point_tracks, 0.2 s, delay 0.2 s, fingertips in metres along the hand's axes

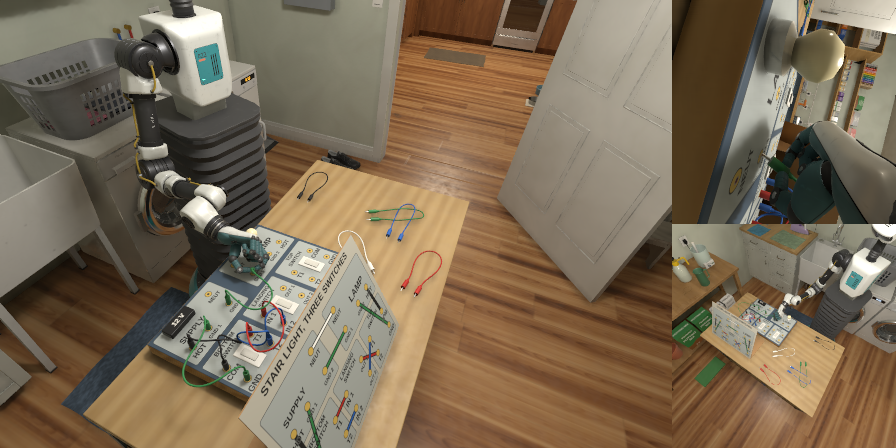R -217 130 976, 31 91 -29, 94 -24 24, 1, tips 20 36 106, 19 57 107, 6 45 63, -10 43 56, -22 41 51. Base. Camera 830, 3 -74 -67
0: (242.4, 230.6, 1.011)
1: (249.1, 273.1, 0.973)
2: (256.8, 271.0, 0.978)
3 thumb: (0.020, 0.036, 0.106)
4 index: (0.019, 0.057, 0.107)
5 middle: (0.006, 0.045, 0.063)
6 ring: (-0.010, 0.043, 0.056)
7 little: (-0.022, 0.041, 0.051)
base: (0.000, 0.000, 0.000)

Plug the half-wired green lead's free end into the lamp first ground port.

0: (242.3, 231.0, 1.013)
1: (249.0, 273.4, 0.976)
2: (256.6, 271.3, 0.981)
3 thumb: (0.020, 0.047, 0.101)
4 index: (0.022, 0.044, 0.098)
6 ring: (-0.011, 0.042, 0.057)
7 little: (-0.021, 0.041, 0.051)
